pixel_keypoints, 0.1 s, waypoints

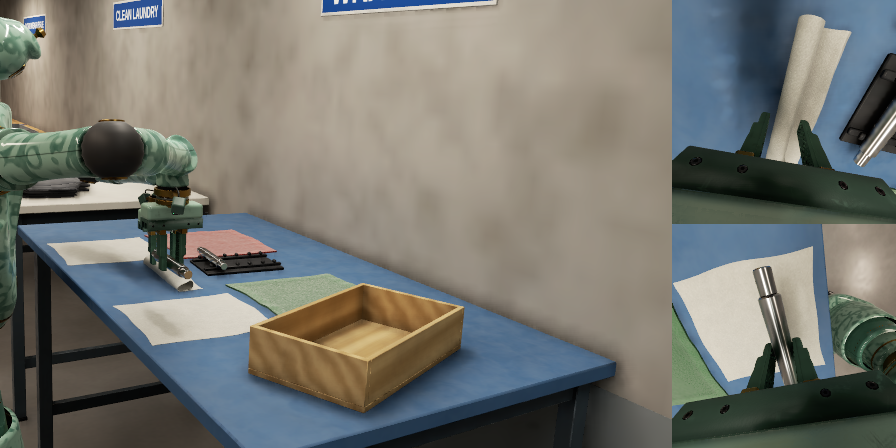R -327 78 1430, -6 98 19, -84 5 -55, 23. L -418 83 1743, -6 98 19, 84 -5 53, 38. Base. Camera 496, 6 -98 -20

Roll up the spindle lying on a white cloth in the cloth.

R337468500344555498327557502 L324477497330549493316551501 B500500500
